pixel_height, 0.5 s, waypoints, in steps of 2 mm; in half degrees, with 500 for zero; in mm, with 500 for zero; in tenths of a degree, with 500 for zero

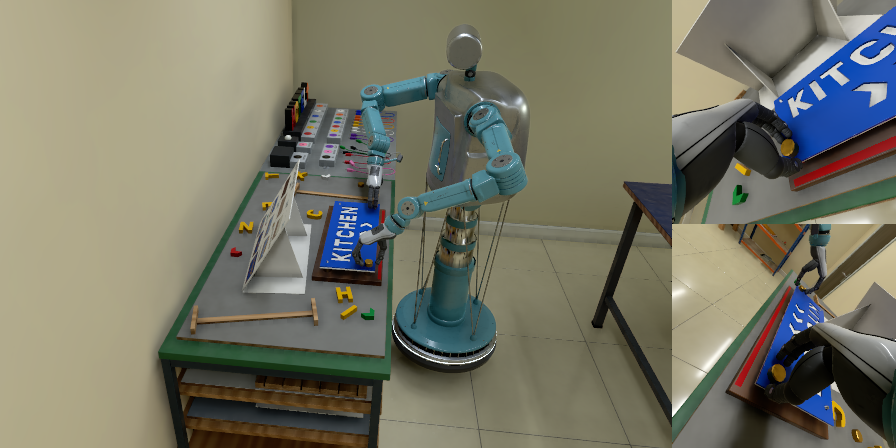R 163 922 1747, -1 100 -2, -24 -2 -97, 41, tips 15 19 124, 24 75 125, 7 74 125. L 125 923 1360, -3 100 0, 100 3 9, 35, tips 15 -22 124, 24 -72 125, 7 -72 125. Base. Camera 1820, 1 50 86, 100 -2 0

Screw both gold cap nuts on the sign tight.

R373201449499436500501t500500500i500499500m500500500 L368260449499438501499t500500500i500500500m500500500 B500500500
